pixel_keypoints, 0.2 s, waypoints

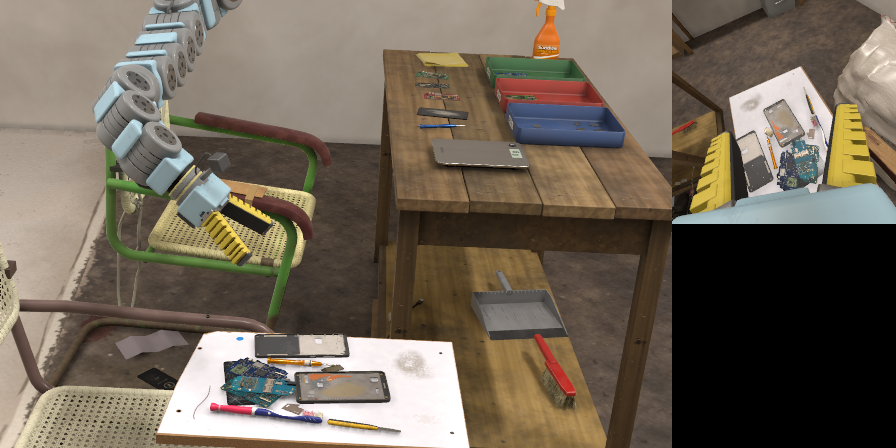R -125 33 1603, 76 65 10, -21 39 -90, 92. Base. Camera 962, 4 -91 -41

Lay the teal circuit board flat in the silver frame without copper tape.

R365474505432525505412568506 B500500500
